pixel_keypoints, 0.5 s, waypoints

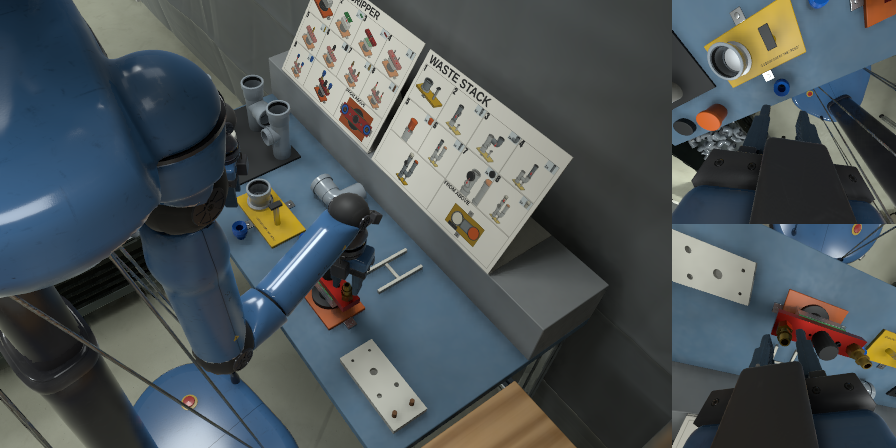R 24 123 1281, 0 64 77, -90 -34 28, 34. L -238 -68 1417, 1 64 77, -2 77 -64, 39. Base. Camera 1204, 0 -64 -77

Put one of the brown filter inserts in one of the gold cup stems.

R522557458531607469511612453 L389398500 B500500500
